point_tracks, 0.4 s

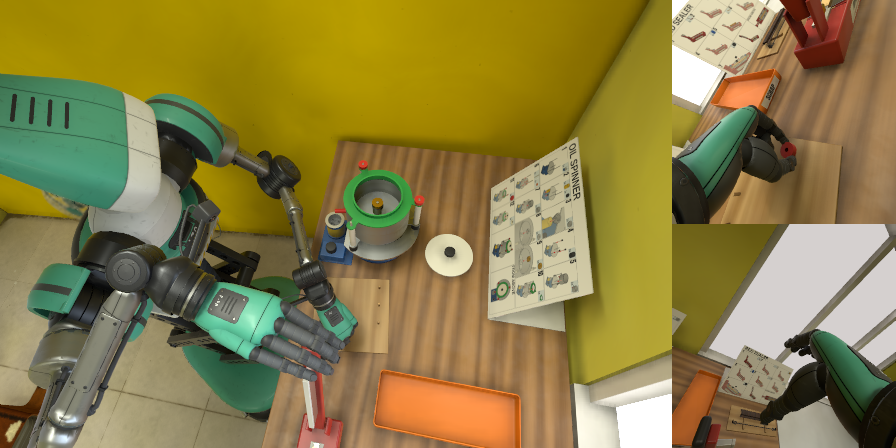R -47 152 563, 53 58 62, 76 1 -65, 96, tips 15 -12 123, 21 106 124, 4 106 125, -13 107 122, -28 104 102. L 3 293 1092, 9 50 86, -56 -69 45, 9, tips 15 -29 124, 15 -62 125, 7 -44 68, -10 -40 60, -21 -39 54. Base. Camera 1129, -8 -50 -86
0: (239.2, 294.9, 0.488)
1: (271.0, 330.3, 0.600)
2: (332.9, 346.3, 0.525)
3: (0.015, -0.012, 0.123)
4: (0.021, 0.106, 0.124)
5: (0.004, 0.106, 0.125)
6: (-0.013, 0.107, 0.122)
7: (-0.028, 0.104, 0.102)
10: (331.7, 323.2, 0.989)
11: (332.9, 332.3, 1.099)
12: (339.3, 341.4, 1.086)
13: (0.015, -0.029, 0.124)
14: (0.015, -0.062, 0.125)
15: (0.007, -0.044, 0.068)
16: (-0.010, -0.040, 0.060)
17: (-0.021, -0.039, 0.054)
base: (0.000, 0.000, 0.000)

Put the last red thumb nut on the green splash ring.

0: (239.3, 294.9, 0.488)
1: (271.0, 330.3, 0.600)
2: (332.9, 346.3, 0.525)
10: (331.3, 322.9, 0.985)
11: (333.4, 333.4, 1.093)
12: (337.9, 339.7, 1.084)
13: (0.016, -0.042, 0.120)
14: (0.017, -0.049, 0.121)
15: (0.007, -0.044, 0.063)
16: (-0.011, -0.042, 0.057)
17: (-0.021, -0.041, 0.051)
